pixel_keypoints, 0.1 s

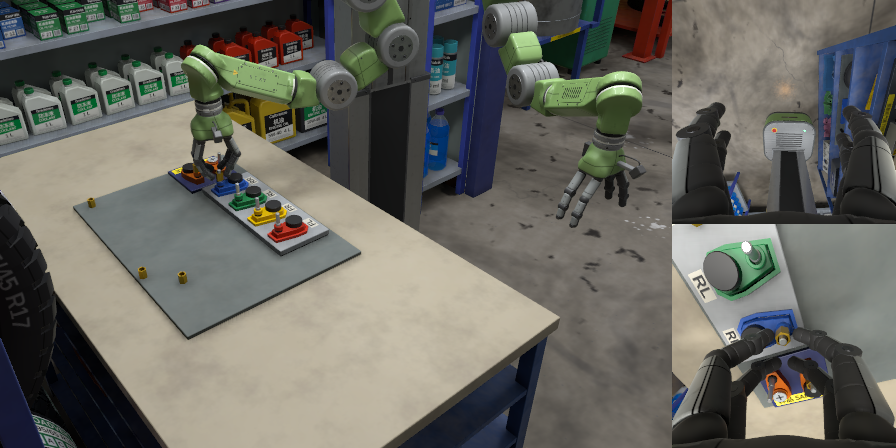R -281 -128 1549, 2 83 56, -93 21 -29, 20, tips 18 -18 147, 18 18 147, -18 11 144, -18 -11 144. L 544 -35 1390, 1 83 56, -86 30 -42, 126, tips 18 74 147, 18 -74 147, -18 -74 147, -18 74 147. Base. Camera 826, -1 -83 -55

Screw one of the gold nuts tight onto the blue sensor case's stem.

R371350497385413503370425490t500497500i500503500m500508502r500491502 L765399500729489500776460500 B500500500
